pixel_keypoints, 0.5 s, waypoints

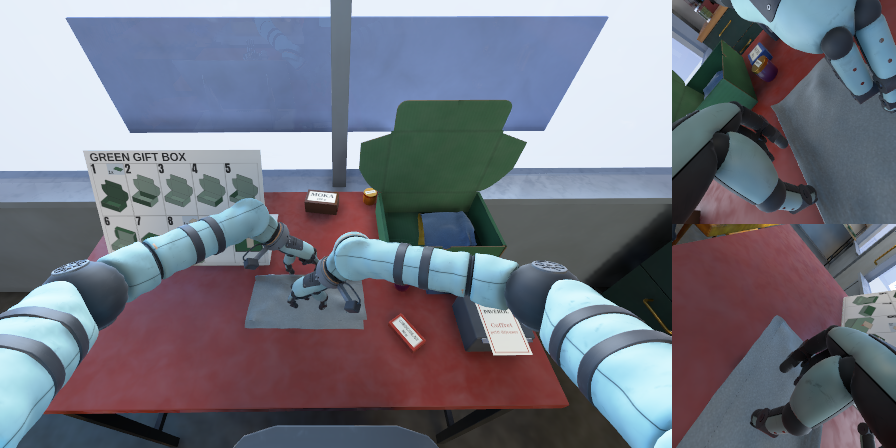R -62 183 672, 0 68 73, -100 -4 4, 30, tips 13 10 104, 13 69 105, 5 36 62. L -79 114 736, 0 68 73, -100 5 -5, 30, tips 13 -10 104, 13 -69 105, 5 -37 63. Base. Head 0 45. Camera 1470, 0 -68 -74

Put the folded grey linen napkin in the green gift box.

R463581499480623501456624498t500500500i500500500m500500500 L466522501459569503482568500t500500500i500500500m500500499 B500500500 E500500
